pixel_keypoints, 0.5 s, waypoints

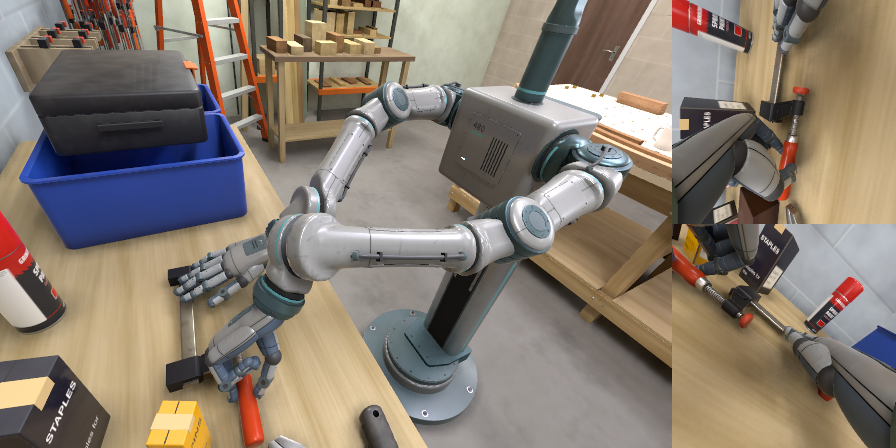R -185 139 598, -30 81 51, -86 0 -51, 27, tips 55 104 75, 27 141 91, 5 150 97, -18 142 92, -39 120 81. L -116 226 426, 12 98 13, 99 -11 -6, 0, tips 17 -38 119, 15 -72 123, 7 -32 70, -8 -28 65, -17 -31 57. Camera 470, 9 -78 -61

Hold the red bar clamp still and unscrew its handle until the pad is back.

R411538503414608502392612508t500500500i500500500m499493508r500500500l500499500 L435619562425749516407746503t498507502i500500500m499496517r499497513l499499513
